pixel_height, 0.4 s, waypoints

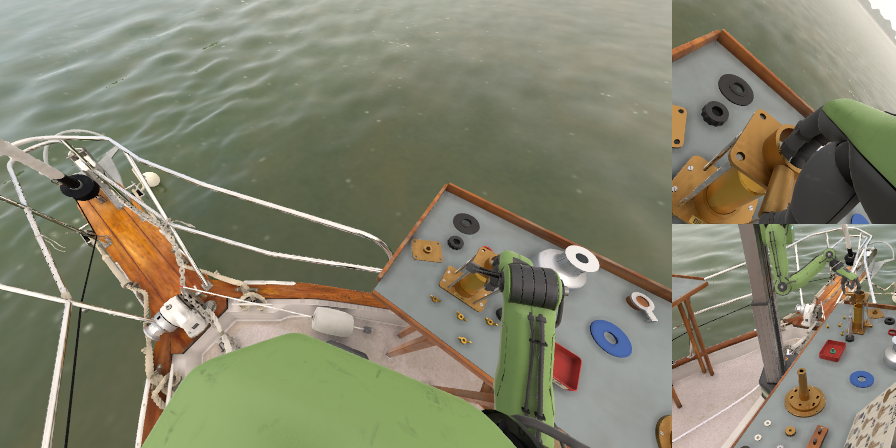R 410 566 205, 13 99 -4, 64 -6 77, 45, tips 15 17 124, 23 77 126, 7 77 126, -10 44 55. Base. Camera 772, 0 83 55, 100 0 0

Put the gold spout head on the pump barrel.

R492277204501500500485t502529493i500485497m499483495r500500500 B500500500
